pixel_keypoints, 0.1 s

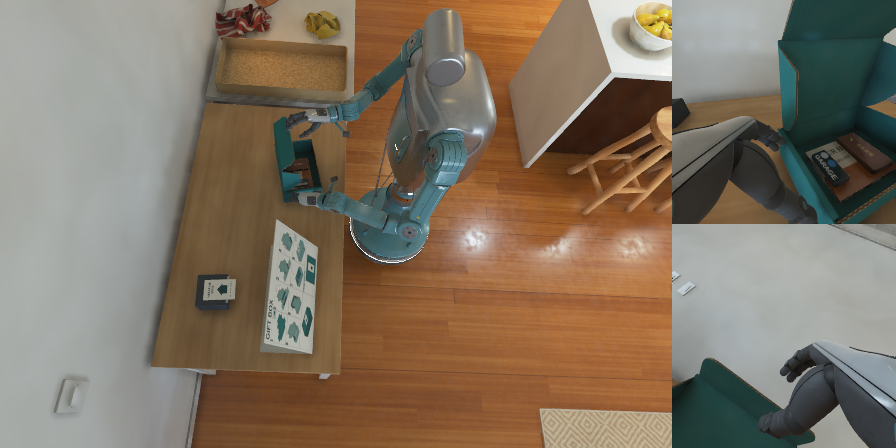R -152 -351 1505, -77 48 41, -56 -23 -79, 61, tips 15 9 125, 21 85 125, 4 85 125. L -123 -124 1648, -13 -23 96, 99 -12 11, 92, tips 15 7 124, 21 -100 125, 4 -101 125. Base. Camera 1544, 6 -40 -91

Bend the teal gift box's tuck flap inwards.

R468331459462366479440359483t500499500i500501500m500501500 L472461502482452501458456503t500500500i500503501m500500500 B500500500
